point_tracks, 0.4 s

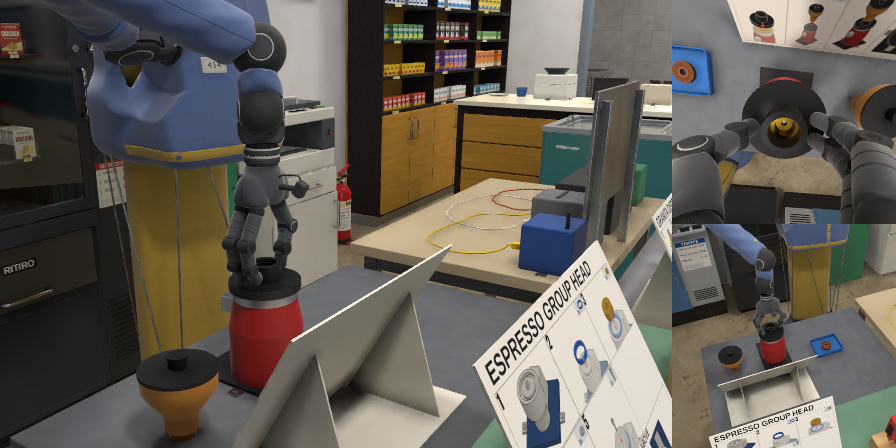R -123 69 1131, -1 96 28, -52 24 -82, 66, tips 0 -45 176, 15 43 178, -15 43 178. Base. Camera 588, 0 -96 -28
0: (262.1, 195.6, 1.097)
1: (278.7, 256.1, 1.166)
2: (248.2, 270.3, 1.096)
3: (0.000, -0.045, 0.176)
4: (0.015, 0.043, 0.178)
5: (-0.015, 0.043, 0.178)
base: (0.000, 0.000, 0.000)

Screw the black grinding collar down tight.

0: (261.4, 195.2, 1.097)
1: (272.4, 255.0, 1.170)
2: (253.3, 271.0, 1.091)
4: (0.015, 0.044, 0.178)
5: (-0.015, 0.044, 0.178)
